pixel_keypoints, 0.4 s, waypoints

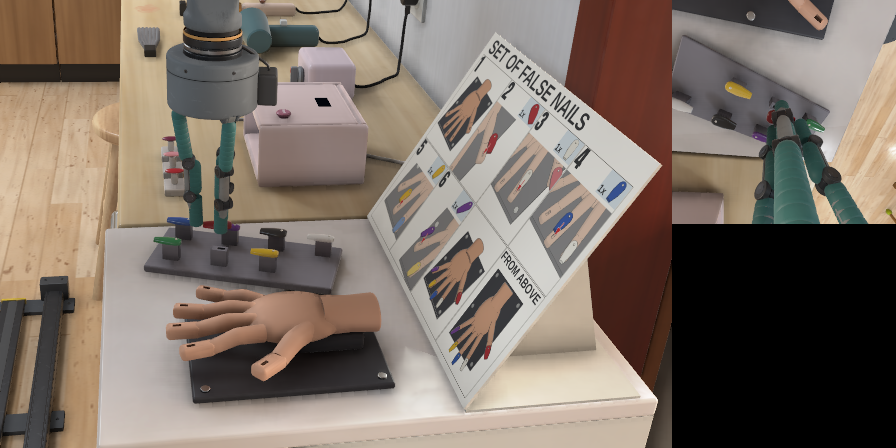R -146 -10 1083, -6 89 46, -44 39 -81, 23. Camera 574, 6 -89 -46

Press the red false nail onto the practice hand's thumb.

R392352428395494429386513433
